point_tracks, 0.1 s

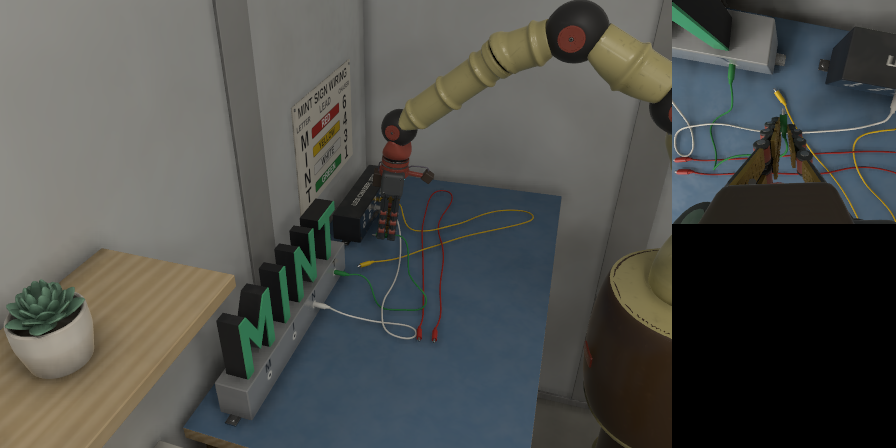R 127 16 1496, -6 84 53, 15 -52 84, 10. Base. Camera 909, -4 -85 -52
0: (391.0, 187.5, 1.432)
1: (385.3, 232.8, 1.483)
2: (386.2, 226.4, 1.509)
base: (0.000, 0.000, 0.000)

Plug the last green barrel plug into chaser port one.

0: (396.7, 180.9, 1.479)
1: (390.8, 223.6, 1.536)
2: (391.9, 219.6, 1.552)
